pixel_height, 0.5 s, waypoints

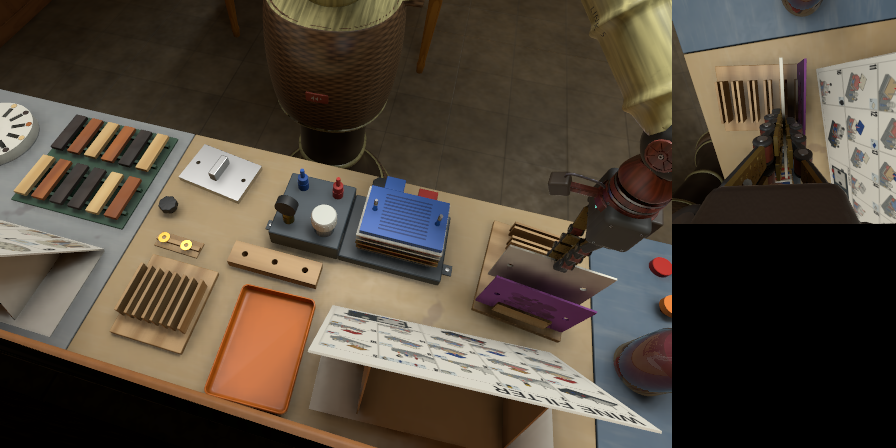R 376 590 277, 3 100 -1, -37 0 -93, 3. Base. Camera 785, 1 87 50, 100 -2 0

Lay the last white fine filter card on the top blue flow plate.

R501170268439488472498 B500500500
